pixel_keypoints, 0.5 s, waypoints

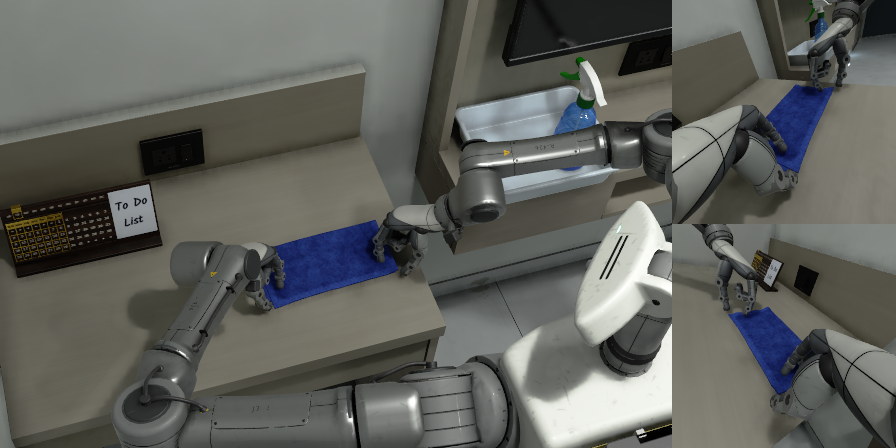R 107 72 1934, -23 79 57, -84 -45 29, 20, tips 14 26 134, 16 76 135, 7 47 80, -11 43 71. L -114 125 1880, 27 67 69, -37 73 -57, 20, tips 14 -25 134, 16 -76 135, 7 -47 80, -11 -43 71. Camera 1613, 5 -59 -80

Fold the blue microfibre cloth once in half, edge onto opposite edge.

R596454460588540463567522465t500500500i500500500m500500500r500500500 L396525451414606454423576457t500500500i500500500m500500500r500500500
